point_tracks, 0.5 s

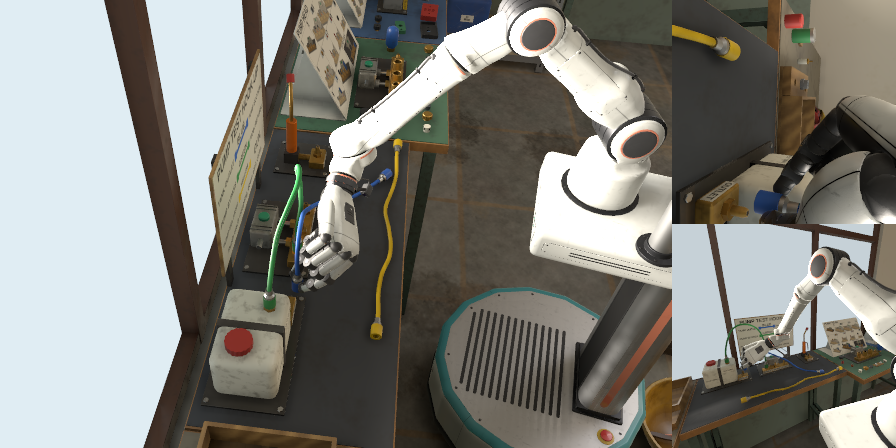R -70 109 1296, -69 69 20, 45 63 -63, 6, tips 22 48 176, 22 87 178, 10 65 88, -15 61 79, -31 60 72. Camera 1115, 4 -69 -72
0: (341.4, 236.0, 1.272)
1: (297.8, 272.1, 1.304)
2: (303.2, 281.0, 1.288)
3: (0.022, 0.048, 0.176)
4: (0.022, 0.087, 0.178)
5: (0.010, 0.065, 0.088)
6: (-0.015, 0.061, 0.079)
7: (-0.031, 0.060, 0.072)

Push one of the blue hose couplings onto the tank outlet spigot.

0: (335.9, 237.6, 1.268)
1: (293.1, 274.8, 1.299)
2: (297.3, 281.7, 1.287)
3: (0.022, 0.060, 0.173)
4: (0.024, 0.075, 0.174)
5: (0.010, 0.064, 0.089)
6: (-0.015, 0.062, 0.079)
7: (-0.030, 0.059, 0.072)
